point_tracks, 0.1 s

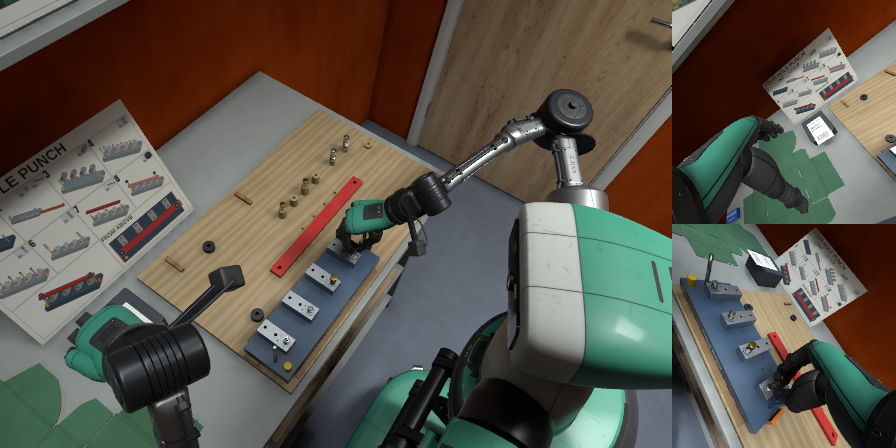R 43 46 1013, -12 52 85, -99 -13 -6, 6, tips 14 35 124, 24 55 125, 6 57 125, -10 43 56, -22 42 51. L -238 160 584, -8 55 83, 83 50 -25, 96, tips 15 12 123, 21 -106 124, 4 -106 125, -13 -107 122, -28 -104 102. Base. Camera 1813, 8 -55 -83
0: (365.0, 214.7, 0.911)
1: (361.4, 245.8, 1.013)
2: (349.3, 244.2, 1.012)
3: (0.014, 0.035, 0.124)
4: (0.024, 0.055, 0.125)
5: (0.006, 0.057, 0.125)
6: (-0.010, 0.043, 0.056)
7: (-0.022, 0.042, 0.051)
10: (109.6, 315.9, 0.485)
11: (175.0, 382.6, 0.570)
12: (105.9, 328.1, 0.599)
13: (0.015, 0.012, 0.123)
14: (0.021, -0.106, 0.124)
15: (0.004, -0.106, 0.125)
16: (-0.013, -0.107, 0.122)
17: (-0.028, -0.104, 0.102)
base: (0.000, 0.000, 0.000)

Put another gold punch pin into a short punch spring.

0: (364.7, 218.7, 0.922)
1: (359.7, 248.9, 1.024)
2: (350.5, 247.7, 1.023)
3: (0.016, 0.042, 0.122)
4: (0.023, 0.050, 0.124)
5: (0.006, 0.054, 0.123)
7: (-0.021, 0.042, 0.052)
